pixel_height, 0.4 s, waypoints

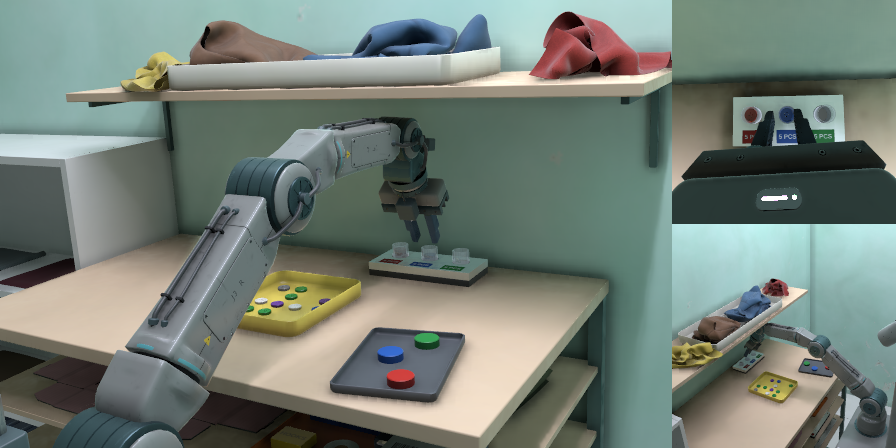R 141 376 1406, 23 87 44, 88 0 -47, 28. Base. Camera 451, -2 24 97, 100 6 0

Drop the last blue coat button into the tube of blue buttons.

R385244078500449501500 B500500500
